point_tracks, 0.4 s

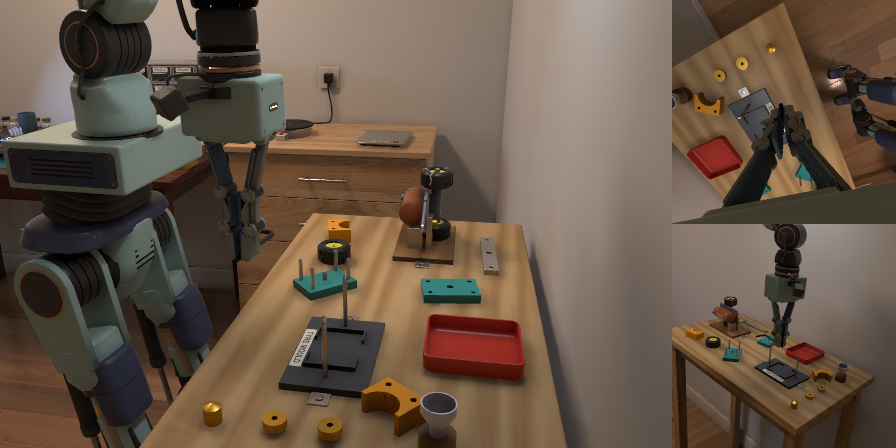R -104 19 697, 2 94 34, -93 -11 36, 4. Base. Camera 430, -1 -94 -34
0: (234.0, 134.5, 0.657)
1: (251.6, 241.3, 0.693)
2: (232.7, 238.8, 0.701)
base: (0.000, 0.000, 0.000)

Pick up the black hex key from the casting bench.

0: (286.6, 113.5, 0.735)
1: (296.8, 210.7, 0.771)
2: (283.9, 208.1, 0.781)
